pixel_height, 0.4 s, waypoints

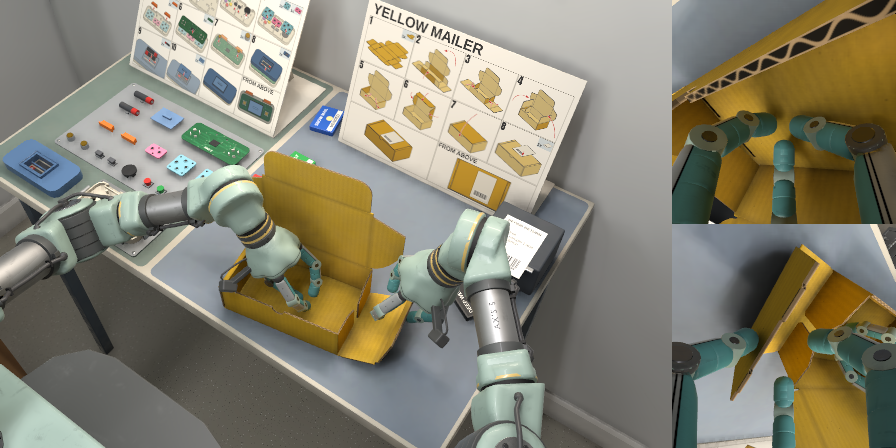R 92 927 589, -39 90 18, -82 -43 38, 45, tips 0 -31 147, 26 15 147, -26 15 146. L -56 994 648, 43 88 -19, -80 47 37, 14, tips 0 14 145, 13 -7 147, -14 -8 147. Base. Camera 1015, 0 78 63, 100 0 0

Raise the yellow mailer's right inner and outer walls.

R358282108499500498498t500503500i500500500m499500500 L303299012499500501515t500522507i500500500m500500501 B500500500
